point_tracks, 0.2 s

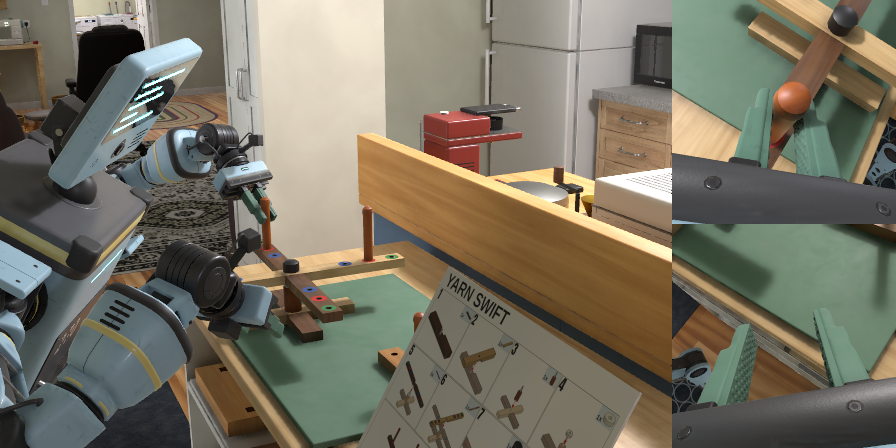R -109 148 1318, 33 41 85, 91 9 -40, 44. L -143 -17 1871, 53 78 -35, -73 21 -64, 17. Base. Camera 682, -3 -96 -28
0: (223.0, 296.7, 1.216)
1: (239.9, 322.6, 1.330)
2: (278.8, 328.6, 1.305)
10: (236.5, 170.3, 1.912)
11: (258.0, 216.5, 1.859)
12: (272.1, 212.9, 1.882)
base: (0.000, 0.000, 0.000)

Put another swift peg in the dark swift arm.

0: (223.2, 296.6, 1.216)
1: (240.0, 322.5, 1.331)
2: (279.0, 328.5, 1.305)
10: (236.5, 170.3, 1.912)
11: (255.4, 217.2, 1.854)
12: (274.8, 212.1, 1.887)
